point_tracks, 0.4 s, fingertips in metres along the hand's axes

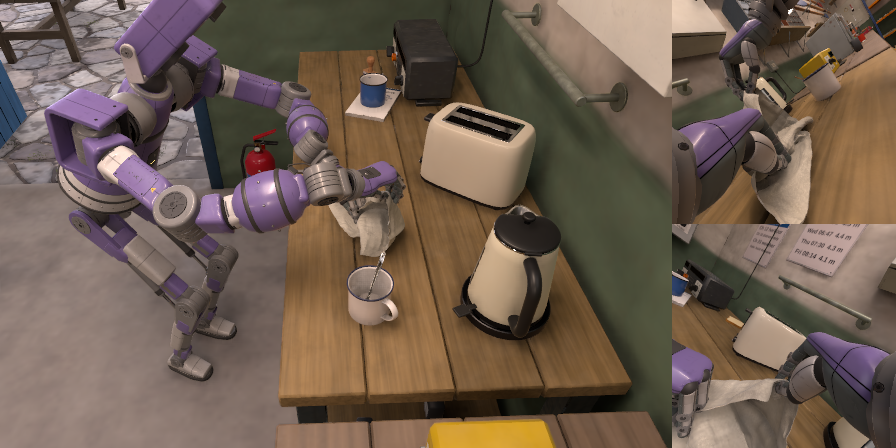R 116 -66 1124, 38 46 80, 73 -69 5, 0, tips 16 43 123, 22 55 125, 4 53 124, -12 51 122. L 48 -14 1256, 34 89 30, -57 -7 82, 0, tips 9 -49 122, 17 -53 126, 7 -45 62, -10 -43 56. Camera 1691, -2 -75 -66
0: (369.1, 164.6, 1.027)
1: (382.8, 196.8, 1.123)
2: (389.1, 190.8, 1.124)
3 thumb: (0.016, 0.043, 0.123)
4 index: (0.022, 0.055, 0.125)
5 middle: (0.004, 0.053, 0.124)
6 ring: (-0.012, 0.051, 0.122)
10: (338.2, 174.0, 1.220)
11: (351.6, 217.1, 1.264)
12: (356.3, 217.6, 1.248)
13 thumb: (0.009, -0.049, 0.122)
14 index: (0.017, -0.053, 0.126)
15 middle: (0.007, -0.045, 0.062)
16 ring: (-0.010, -0.043, 0.056)

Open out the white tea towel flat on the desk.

0: (369.2, 162.3, 1.024)
1: (382.8, 194.8, 1.120)
2: (389.2, 188.8, 1.122)
3 thumb: (0.018, 0.060, 0.116)
4 index: (0.020, 0.043, 0.120)
5 middle: (0.004, 0.050, 0.122)
6 ring: (-0.012, 0.050, 0.122)
10: (339.0, 176.7, 1.225)
11: (351.9, 219.5, 1.271)
12: (356.7, 220.0, 1.255)
13 thumb: (0.017, -0.064, 0.116)
14 index: (0.021, -0.029, 0.115)
15 middle: (0.007, -0.044, 0.063)
16 ring: (-0.010, -0.042, 0.056)
